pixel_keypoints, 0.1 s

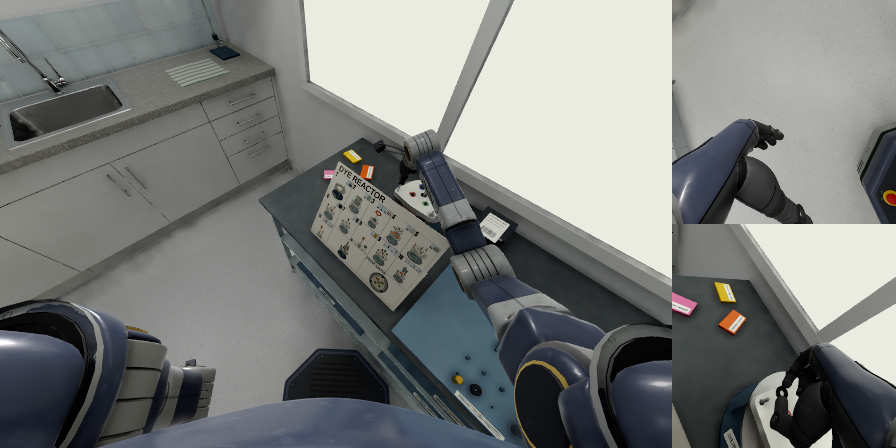R 224 -152 775, 0 57 82, 32 -78 54, 5, tips 18 32 107, 18 59 108, 7 44 65, -10 42 57, -22 41 52. L -467 603 769, 43 79 44, 71 1 -70, 96, tips 15 12 123, 21 -106 124, 4 -106 125, -13 -107 122, -28 -104 102. Base. Camera 1570, 0 -57 -82

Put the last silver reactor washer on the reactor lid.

R572400534563443534563439527t500504498i501494497m500500500r500500500l500500500 L334741500366782500356753500 B500500500
